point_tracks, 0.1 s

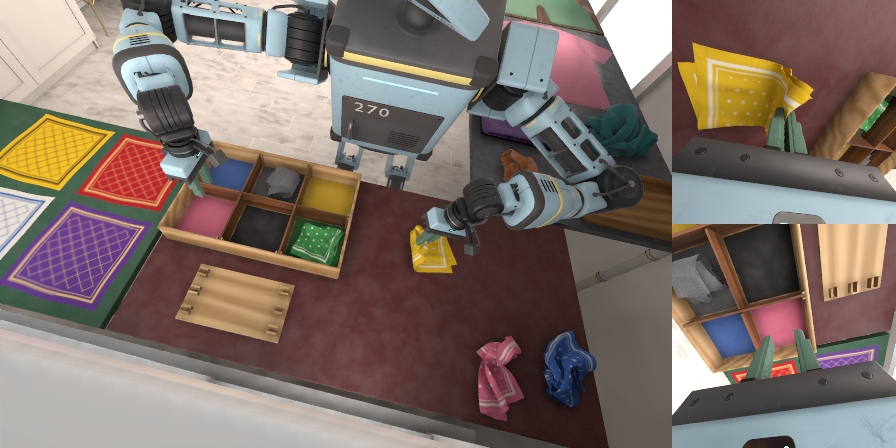R -308 -90 699, -8 52 85, -22 82 -52, 30. L 234 46 819, -41 47 78, -91 -19 -36, 3. Base. Camera 793, 9 -51 -86
0: (183.7, 145.9, 0.596)
1: (206.5, 176.1, 0.712)
2: (196.8, 192.3, 0.686)
10: (452.9, 218.3, 0.725)
11: (417.8, 239.1, 0.814)
12: (424.7, 240.6, 0.823)
base: (0.000, 0.000, 0.000)

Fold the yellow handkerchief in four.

0: (184.0, 146.0, 0.596)
1: (206.6, 176.1, 0.712)
2: (197.0, 192.3, 0.686)
10: (462.9, 219.4, 0.730)
11: (424.4, 239.2, 0.815)
12: (430.9, 241.0, 0.825)
